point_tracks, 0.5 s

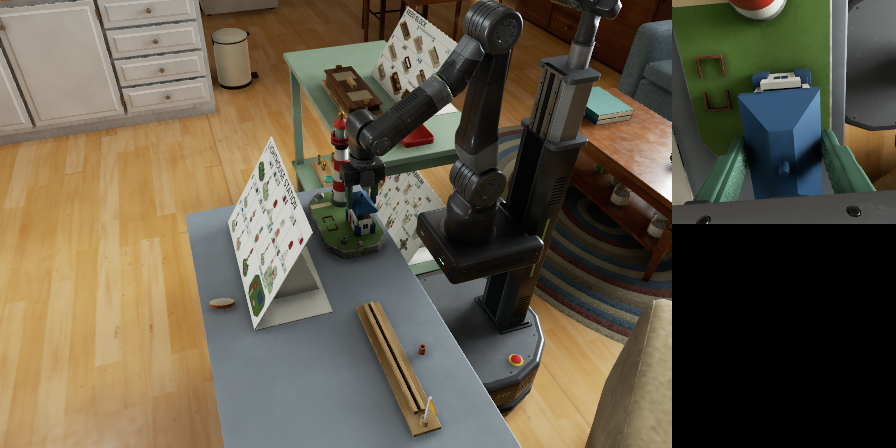R 69 -61 1460, 0 78 62, 95 -20 24, 58. Base. Camera 1739, -1 -77 -63
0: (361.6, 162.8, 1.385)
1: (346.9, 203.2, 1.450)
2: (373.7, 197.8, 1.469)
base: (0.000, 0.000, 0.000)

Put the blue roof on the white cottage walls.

0: (361.2, 165.4, 1.397)
1: (347.5, 205.0, 1.464)
2: (372.6, 200.0, 1.481)
